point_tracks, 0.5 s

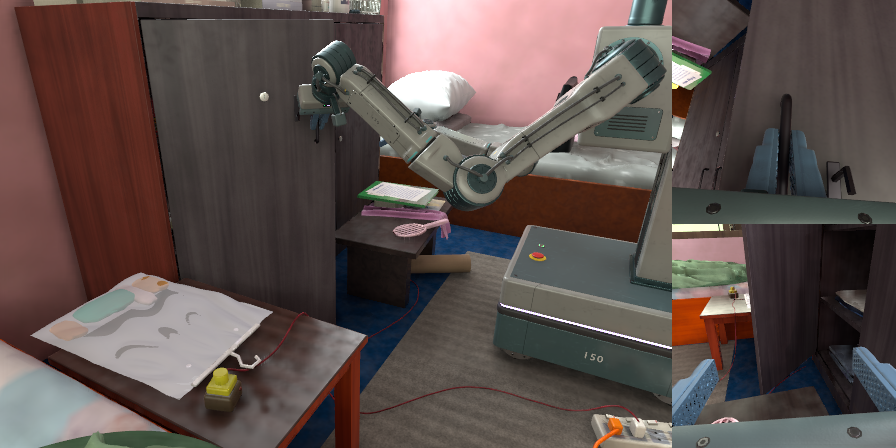R 210 -269 1598, -62 40 -67, -78 -29 55, 110. L -45 -240 1100, -19 36 91, -96 11 -25, 9. Camera 533, -1 -92 -39
0: (413.2, 136.2, 1.679)
1: (412.1, 149.3, 1.562)
2: (380.0, 142.0, 1.634)
10: (325.1, 91.4, 0.991)
11: (310.4, 123.0, 1.097)
12: (322.2, 122.3, 1.104)

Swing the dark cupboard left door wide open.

0: (413.1, 136.2, 1.679)
1: (412.0, 149.4, 1.562)
2: (379.9, 142.0, 1.634)
10: (317.3, 100.3, 0.869)
11: (309.3, 135.4, 0.978)
12: (318.6, 135.1, 0.981)
